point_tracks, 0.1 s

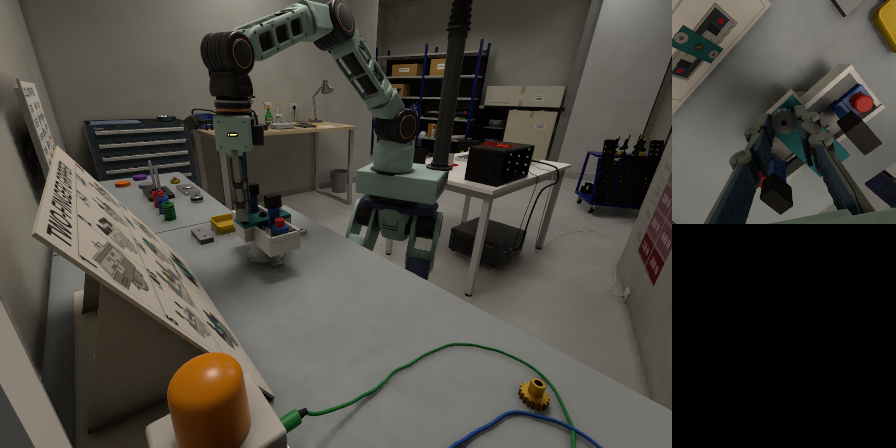R -191 -33 647, -2 92 39, -17 -38 91, 27. Base. Camera 349, 1 -92 -38
0: (236.4, 147.9, 0.601)
1: (241.0, 210.9, 0.626)
2: (243.2, 203.3, 0.668)
base: (0.000, 0.000, 0.000)

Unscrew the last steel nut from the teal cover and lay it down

0: (236.5, 148.4, 0.601)
1: (243.6, 209.0, 0.639)
2: (241.7, 206.0, 0.656)
